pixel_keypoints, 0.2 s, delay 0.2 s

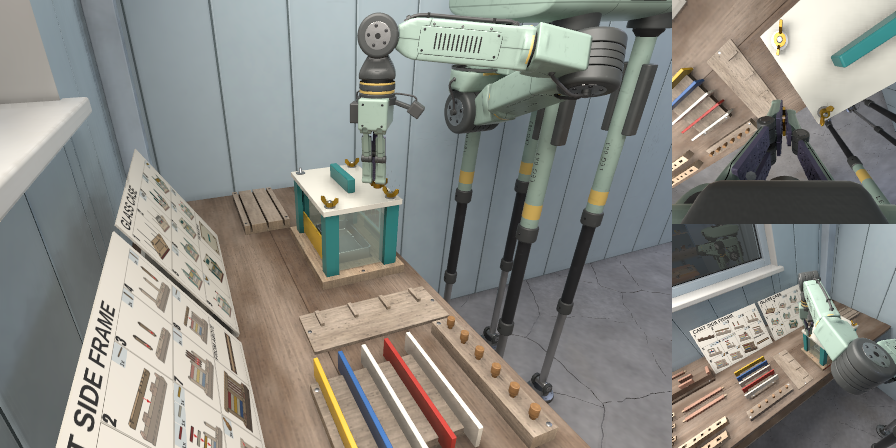R 75 -97 789, 1 90 45, 26 -43 86, 3. Base. Camera 1252, -1 -89 -45

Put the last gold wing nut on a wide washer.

R504319597503406596506403587 B500500500
